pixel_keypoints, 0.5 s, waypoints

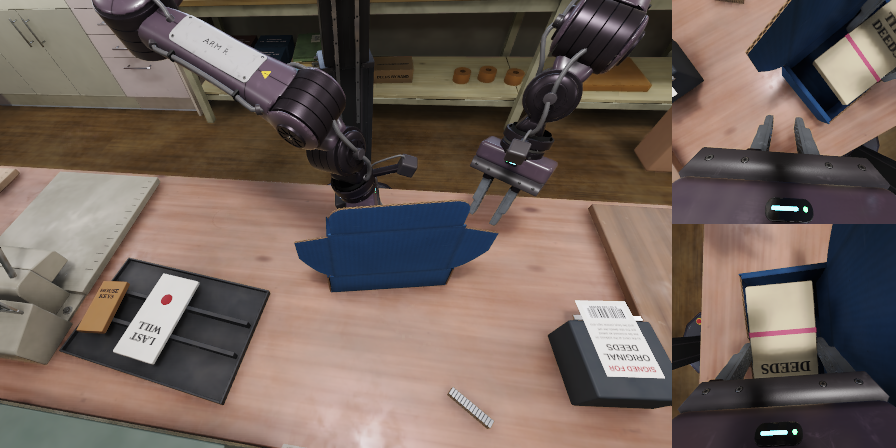R 84 7 603, 40 54 74, 1 80 -60, 90. L 269 -22 575, -17 77 61, -74 -51 44, 30. Base. Camera 1390, -7 -60 -80

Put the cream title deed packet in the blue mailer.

R524448501542475499550541503 L681390501 B500500500
